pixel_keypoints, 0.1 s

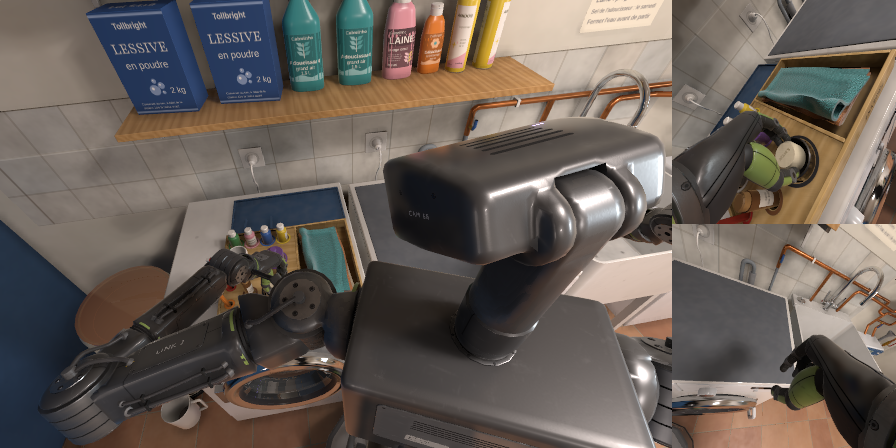R 552 46 722, -12 66 75, 25 -71 66, 13, tips 15 27 125, 15 67 126, 6 44 74, -9 40 66, -21 39 60. L -167 160 866, 4 70 71, -36 68 -64, 39, tips 15 -19 124, 24 -72 125, 7 -74 126, -10 -43 56, -22 -42 51. Base. Camera 788, -5 -70 -72

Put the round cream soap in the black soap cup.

R778474500739534503735522497t500500500i500500500m500500500r500500500l501500499 L431544500435595505443575494t501488498i499506499m500505499r500500500l501500500 B500500500
